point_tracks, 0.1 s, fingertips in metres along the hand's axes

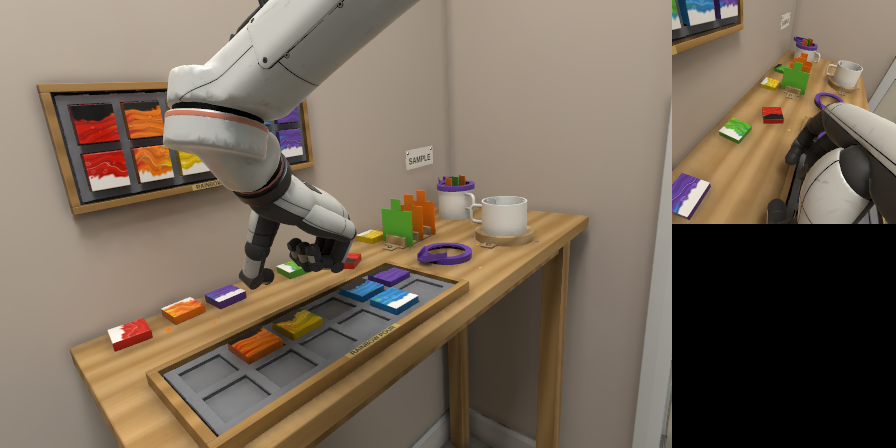R -72 73 588, -20 82 54, 72 -24 64, 31, tips 23 30 158, 23 103 159, 9 62 105, -14 57 94, -30 56 84. Base. Camera 280, -10 -96 -26
0: (298.5, 203.8, 0.524)
1: (271.9, 278.7, 0.572)
2: (299.9, 267.4, 0.604)
3 thumb: (0.023, 0.030, 0.158)
4 index: (0.023, 0.103, 0.159)
5 middle: (0.009, 0.062, 0.105)
6 ring: (-0.014, 0.057, 0.094)
7 little: (-0.030, 0.056, 0.084)
base: (0.000, 0.000, 0.000)

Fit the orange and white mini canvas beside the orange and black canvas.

0: (260.1, 207.0, 0.532)
1: (235.9, 280.0, 0.580)
2: (265.1, 268.7, 0.613)
3 thumb: (0.022, 0.030, 0.158)
6 ring: (-0.014, 0.057, 0.093)
7 little: (-0.030, 0.055, 0.084)
